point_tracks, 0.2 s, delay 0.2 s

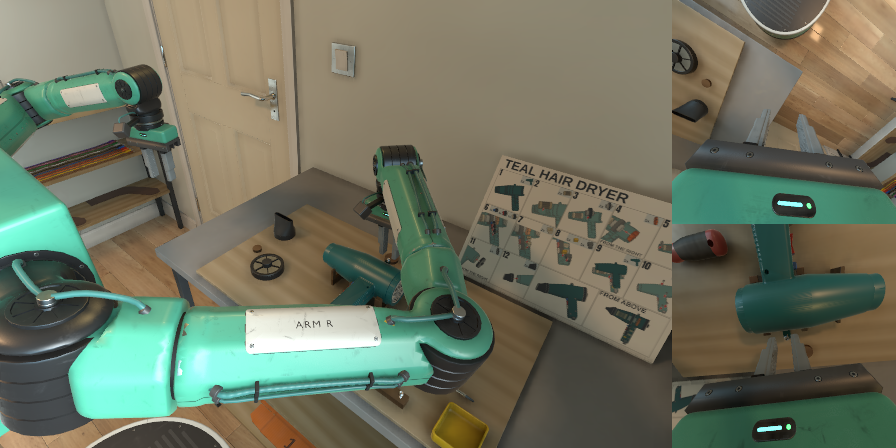R 119 59 842, 2 83 55, -79 -33 52, 21. L -420 -122 919, -2 82 57, -94 -20 26, 40. Base. Camera 651, 2 -81 -58
0: (392.1, 202.8, 0.776)
1: (396.7, 252.9, 0.832)
2: (380.7, 246.2, 0.853)
10: (148.3, 124.4, 0.851)
11: (151.3, 170.4, 0.927)
12: (171.6, 174.5, 0.912)
base: (0.000, 0.000, 0.000)

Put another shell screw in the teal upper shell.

0: (391.2, 211.5, 0.711)
1: (396.4, 263.7, 0.771)
2: (377.4, 258.1, 0.786)
